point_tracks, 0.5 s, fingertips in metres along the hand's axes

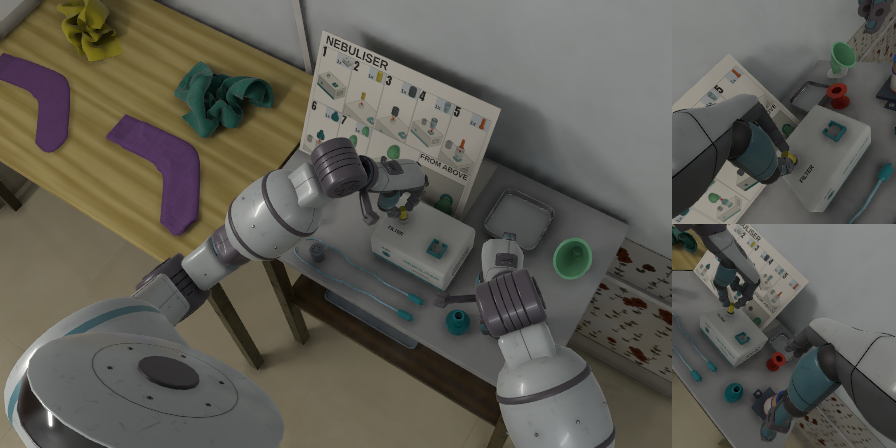R 275 113 1300, 9 47 88, 22 -87 44, 119, tips 21 -14 152, 30 130 154, 6 130 155. L 134 -34 1487, 9 48 87, -85 50 -18, 1, tips 21 -42 153, 24 -72 155, 9 -56 78. Base. Camera 2220, -9 -47 -88
0: (497.7, 257.8, 1.195)
1: (485.7, 323.6, 1.270)
2: (496.0, 252.2, 1.331)
3 thumb: (0.021, -0.014, 0.152)
4 index: (0.030, 0.130, 0.154)
5 middle: (0.006, 0.130, 0.155)
10: (400.7, 174.3, 1.382)
11: (397.2, 208.7, 1.485)
12: (406.0, 203.4, 1.489)
13 thumb: (0.021, -0.042, 0.153)
14 index: (0.024, -0.072, 0.155)
15 middle: (0.009, -0.056, 0.078)
base: (0.000, 0.000, 0.000)

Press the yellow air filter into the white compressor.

0: (498.2, 257.8, 1.195)
1: (486.0, 323.6, 1.270)
2: (496.3, 252.2, 1.331)
10: (400.4, 175.1, 1.387)
11: (397.8, 208.7, 1.491)
12: (405.9, 203.7, 1.494)
13 thumb: (0.024, -0.059, 0.147)
14 index: (0.027, -0.056, 0.149)
